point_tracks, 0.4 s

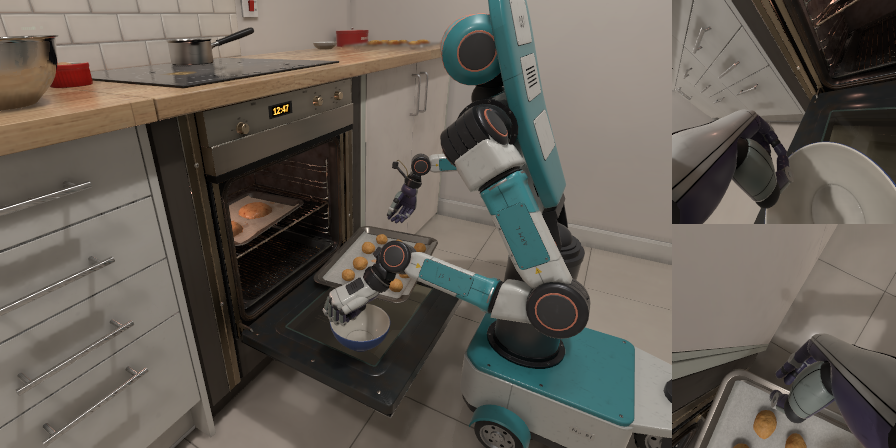R 207 -33 1564, -63 76 -16, 30 43 85, 17, tips 15 31 122, 21 64 123, 4 64 123, -12 65 120, -28 66 108. L 11 235 987, -13 86 49, 96 -1 27, 0, tips 17 -42 103, 20 -51 101, 7 -34 81, -8 -30 74, -17 -31 65. Camera 734, -3 -90 -44
0: (408.7, 190.8, 1.583)
1: (388.7, 212.1, 1.548)
2: (390.5, 216.5, 1.580)
3: (0.015, 0.031, 0.122)
4: (0.021, 0.064, 0.123)
5: (0.004, 0.064, 0.123)
6: (-0.012, 0.065, 0.120)
7: (-0.028, 0.066, 0.108)
10: (346.6, 281.0, 0.929)
11: (343.5, 320.5, 0.990)
12: (335.5, 321.1, 0.984)
13: (0.017, -0.042, 0.103)
14: (0.020, -0.051, 0.101)
15: (0.007, -0.034, 0.081)
16: (-0.008, -0.030, 0.074)
17: (-0.017, -0.031, 0.065)

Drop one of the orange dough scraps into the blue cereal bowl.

0: (408.8, 190.9, 1.583)
1: (388.7, 212.1, 1.548)
2: (390.6, 216.6, 1.580)
7: (-0.028, 0.067, 0.108)
10: (364.5, 285.6, 0.952)
11: (357.2, 323.0, 1.015)
12: (349.1, 321.6, 1.013)
13: (0.020, -0.054, 0.095)
14: (0.023, -0.041, 0.094)
15: (0.007, -0.032, 0.075)
16: (-0.008, -0.028, 0.067)
17: (-0.016, -0.030, 0.059)
